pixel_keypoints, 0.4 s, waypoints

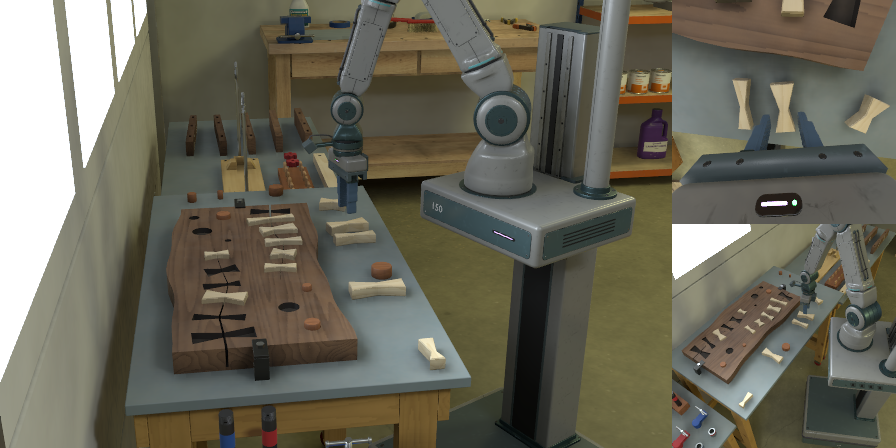R 25 -43 1925, 0 93 36, -38 -33 86, 39. Base. Camera 723, 0 -93 -36

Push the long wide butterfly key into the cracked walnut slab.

R510418507515500507505487507 B500500500
